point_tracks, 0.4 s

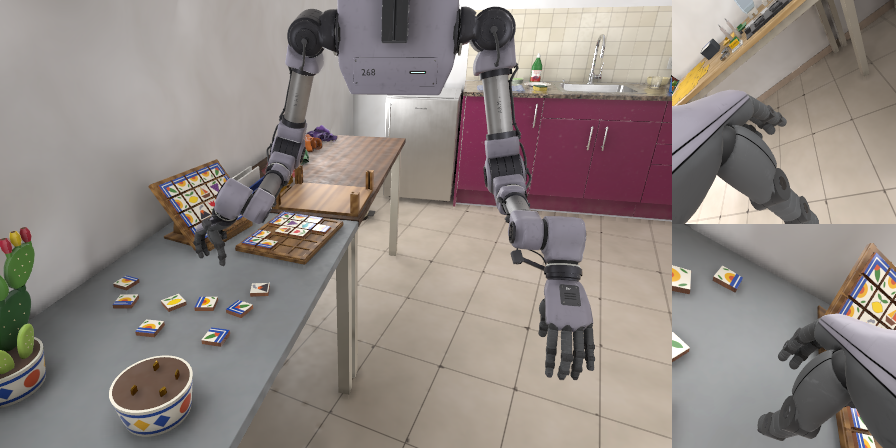R -338 90 1268, 2 91 41, -77 -24 58, 65, tips 15 7 125, 24 87 125, 5 87 125, -11 40 66, -27 38 60. L 407 242 883, 2 91 41, 20 -41 89, 96, tips 15 12 123, 26 -105 124, 5 -106 125, -16 -106 122, -40 -102 103. Base. Camera 676, -2 -91 -41
0: (205.6, 215.6, 1.219)
1: (221.4, 260.3, 1.243)
2: (202.3, 251.5, 1.293)
3: (0.015, 0.007, 0.125)
4: (0.024, 0.087, 0.125)
5: (0.005, 0.087, 0.125)
6: (-0.011, 0.040, 0.066)
7: (-0.027, 0.038, 0.060)
10: (559.5, 296.4, 0.834)
11: (541.9, 330.8, 0.935)
12: (555.1, 370.5, 0.832)
13: (0.015, 0.012, 0.123)
14: (0.026, -0.105, 0.124)
15: (0.005, -0.106, 0.125)
16: (-0.016, -0.106, 0.122)
17: (-0.040, -0.102, 0.103)
base: (0.000, 0.000, 0.000)

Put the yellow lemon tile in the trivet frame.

0: (171.4, 233.8, 1.142)
1: (186.7, 282.0, 1.162)
2: (171.9, 269.9, 1.220)
3: (0.015, 0.006, 0.125)
6: (-0.011, 0.040, 0.067)
10: (559.5, 296.5, 0.834)
11: (541.9, 330.9, 0.935)
12: (555.0, 370.5, 0.832)
